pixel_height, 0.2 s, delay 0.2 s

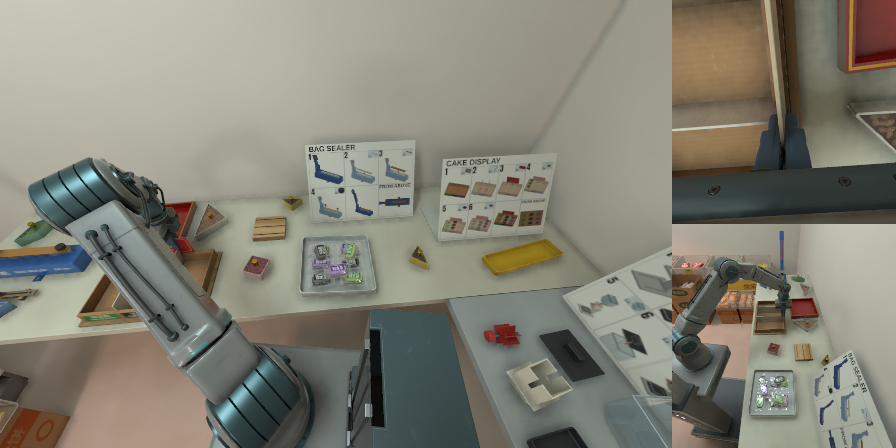R -530 643 527, 1 100 -1, -9 1 100, 2. Base. Head -86 46. Camera 723, 0 72 70, 100 0 0

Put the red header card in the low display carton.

R176244079500500500525 B500500500
